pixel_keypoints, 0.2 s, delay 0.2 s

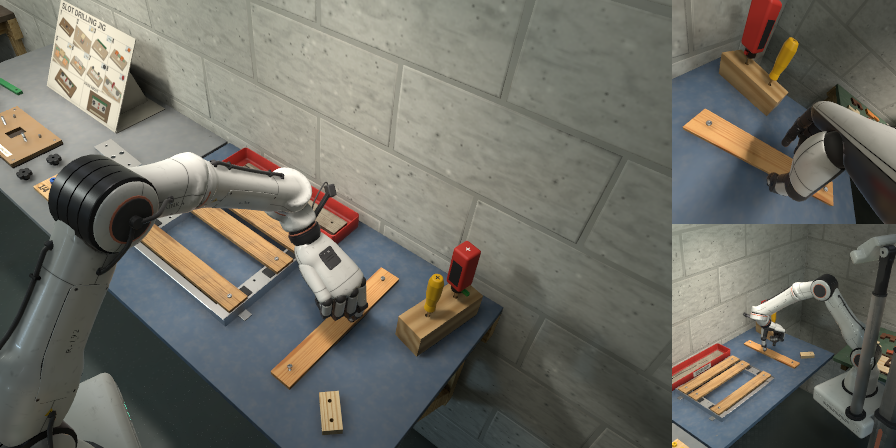R 5 176 1165, -4 68 74, 73 52 -44, 36, tips 22 26 177, 21 106 178, 9 61 105, -14 57 94, -30 55 84. Base. Camera 1875, 2 -71 -71

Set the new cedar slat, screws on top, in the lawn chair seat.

R504573507491614504513637501t499500500i500499500m500500499r500500499l500500500
